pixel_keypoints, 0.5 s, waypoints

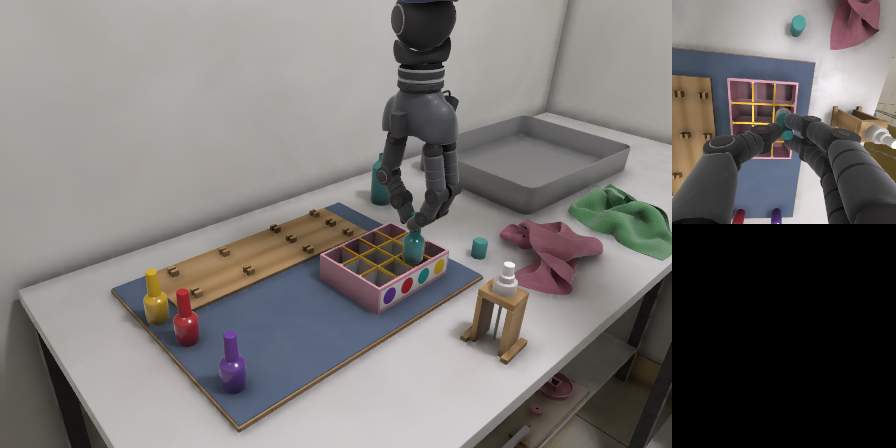R 113 -17 787, 2 90 43, 69 30 -66, 2, tips 0 -13 177, 15 10 178, -15 11 179. Camera 486, 3 -88 -48

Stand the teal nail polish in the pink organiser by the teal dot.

R580373508572490505581495509t500505498i500497499m500494498
